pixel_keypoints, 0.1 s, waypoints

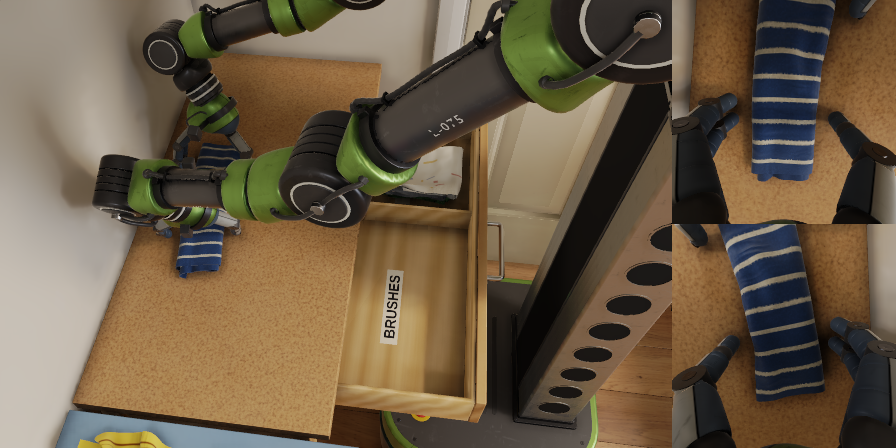R -225 -98 1189, -11 80 59, -98 -19 8, 100, tips 0 -59 146, 12 58 147, -12 58 147. L -233 7 1118, -3 25 97, 100 5 2, 100, tips 0 59 145, 12 -58 146, -12 -58 146. Base. Camera 1697, -3 -57 -82

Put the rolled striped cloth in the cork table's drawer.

R377331500407427500348410500t500504500i500497500m500496500 L352475499397507500333501499t500495500i500505500m500505500 B500500500
